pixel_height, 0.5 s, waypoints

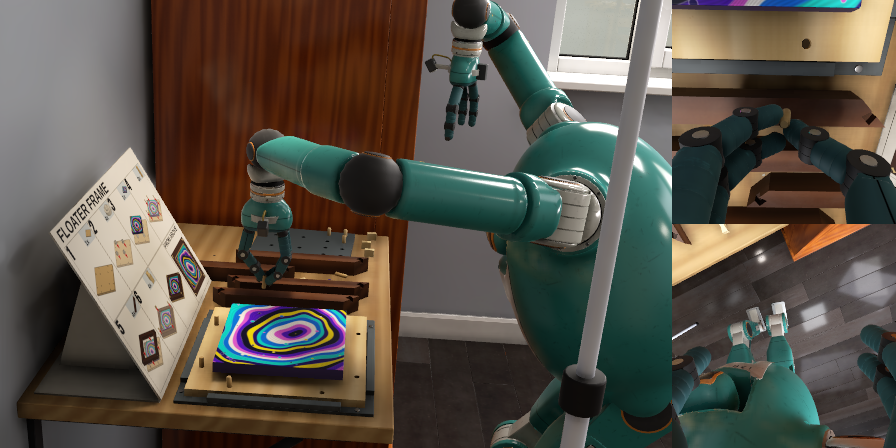R 276 453 1750, 0 100 0, 41 0 91, 113, tips 0 -65 145, 12 64 147, -12 65 146. L -94 667 1442, 0 100 0, -100 0 7, 0, tips 0 8 145, 12 -9 147, -12 -6 146. Base. Camera 736, 2 36 93, 100 -5 0

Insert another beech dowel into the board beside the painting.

R457125283500500500499t500500500i500499500m500500500 L250294052500473500500t500497499i500505498m500500500
